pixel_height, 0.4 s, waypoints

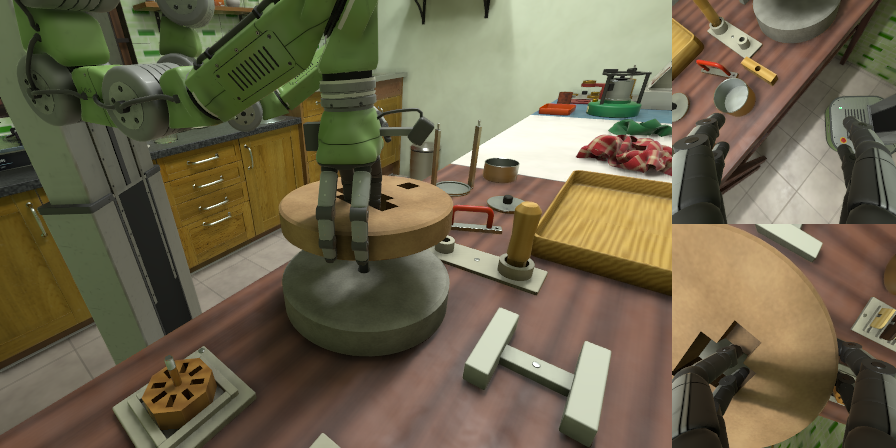R 14 204 382, 2 100 -3, -24 -2 -97, 90, tips 17 -50 147, 18 56 147, -18 56 147, -18 -50 147. L 48 207 866, 12 83 -54, -99 16 2, 126, tips 18 74 147, 18 -74 147, -18 -74 147, -18 74 147. Base. Camera 366, -2 45 89, 100 5 0

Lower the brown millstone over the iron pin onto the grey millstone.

R354231157507500499485t502528496i500454494m500454494r500544490 L358140159500500500500 B500500500
